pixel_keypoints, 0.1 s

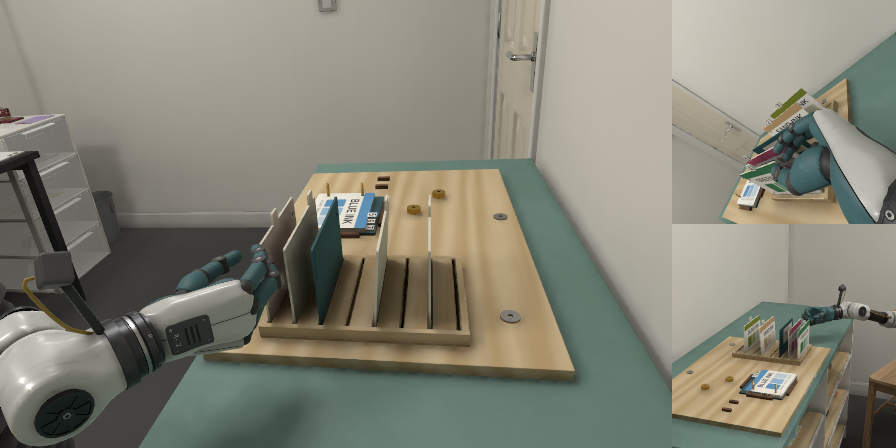R -105 40 549, 18 -43 88, 98 0 -19, 12, tips 15 33 124, 24 61 125, 6 60 125, -10 40 66, -22 40 60. Base. Camera 404, -9 -90 -43

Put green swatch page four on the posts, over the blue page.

R371679524400579520426580520t500500500i500500500m500499500r500500499l500500499 B500500500
